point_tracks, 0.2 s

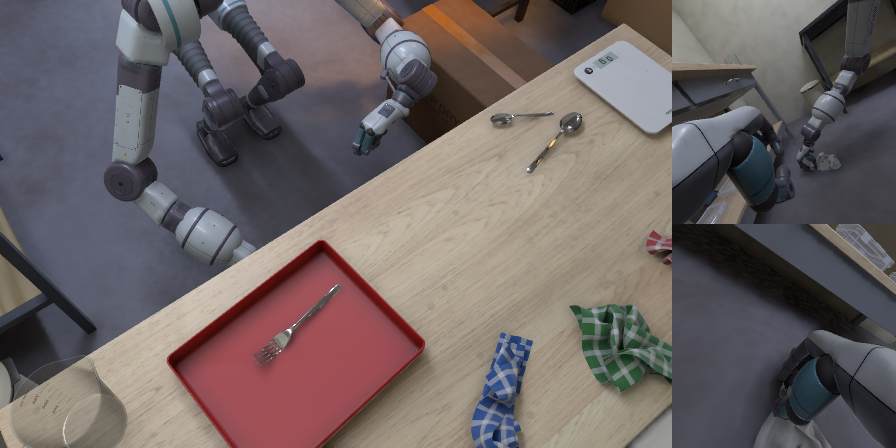R -151 316 1852, 1 50 87, 46 77 -44, 34, tips 21 31 153, 30 85 155, 6 85 155. L 82 -205 1673, -27 73 63, 57 -40 71, 7, tips 24 -39 134, 27 -77 135, 9 -54 93. Base. Camera 1790, 0 -50 -87
0: (284.1, 308.6, 1.747)
1: (283.8, 315.5, 1.863)
2: (291.1, 329.7, 1.840)
3: (0.021, 0.031, 0.153)
4: (0.030, 0.085, 0.155)
5: (0.006, 0.085, 0.155)
10: (376.8, 116.3, 1.598)
11: (366.1, 150.3, 1.683)
12: (361.1, 153.2, 1.664)
13: (0.024, -0.039, 0.134)
14: (0.027, -0.077, 0.135)
15: (0.009, -0.054, 0.093)
base: (0.000, 0.000, 0.000)

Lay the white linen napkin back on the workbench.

0: (284.2, 309.5, 1.751)
1: (284.0, 316.3, 1.867)
2: (291.2, 330.6, 1.843)
3: (0.021, 0.031, 0.154)
5: (0.006, 0.086, 0.154)
13: (0.024, -0.039, 0.133)
15: (0.009, -0.054, 0.092)
